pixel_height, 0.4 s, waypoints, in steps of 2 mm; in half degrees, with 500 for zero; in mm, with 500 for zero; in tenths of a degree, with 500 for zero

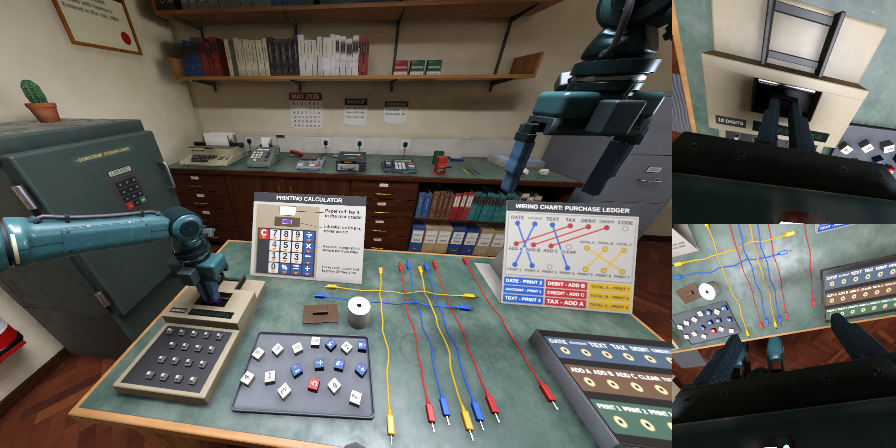R 325 121 321, 0 100 0, 100 0 -7, 110. L -315 440 395, 0 100 0, 99 0 -12, 13. Base. Camera 1318, 0 51 86, 100 0 0

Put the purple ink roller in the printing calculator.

R551184599 L211298432500500500488
